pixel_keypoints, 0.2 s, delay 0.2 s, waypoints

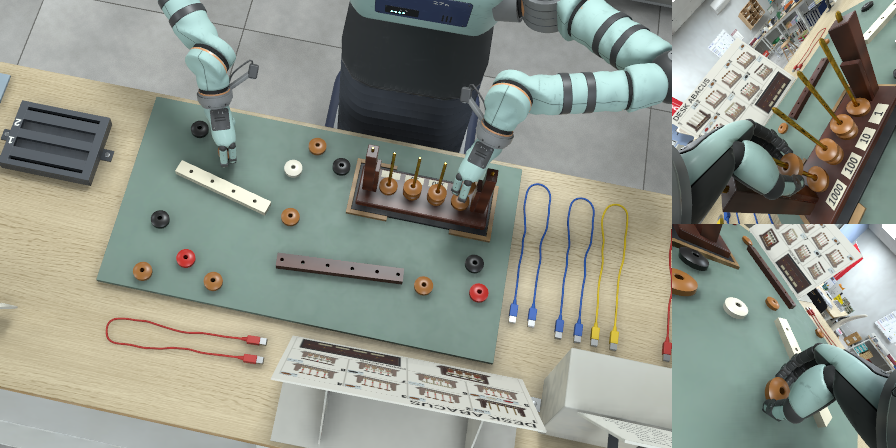R -208 -142 1920, -3 40 91, 13 91 -40, 27, tips 13 18 104, 18 57 105, 3 58 105. L 234 -73 1805, -3 40 92, 47 -80 37, 26, tips 13 -19 104, 18 -57 105, 3 -58 105. Base. Camera 2583, 3 -40 -92

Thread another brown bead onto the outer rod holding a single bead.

R388341497391377496392398499t501512498i500493499m500496498 L636394500630428498622449501t500492499i499505500m501504499 B500500500
